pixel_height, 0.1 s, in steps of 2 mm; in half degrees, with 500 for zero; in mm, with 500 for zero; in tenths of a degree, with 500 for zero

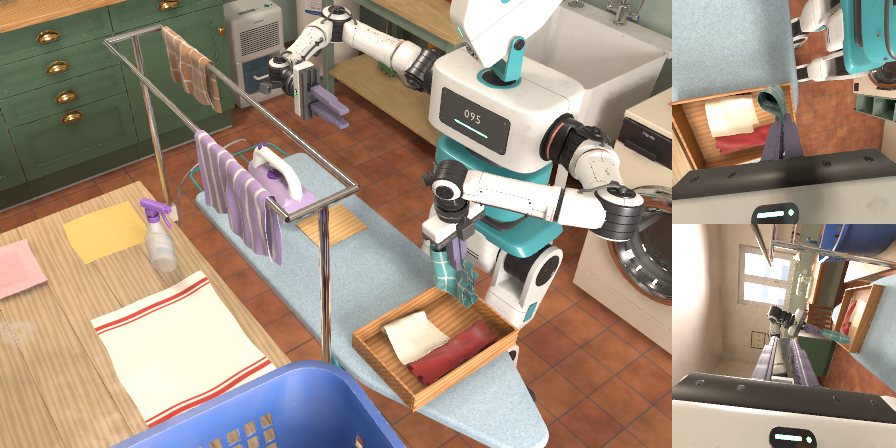R 8 846 1344, 58 0 -81, 0 100 0, 26. L 258 1052 1085, 19 97 14, 79 -23 57, 3. Base. Camera 2102, 0 66 76, 100 1 0

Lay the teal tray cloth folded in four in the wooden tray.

R341116628500500500500 L462265525499500500501 B500500500
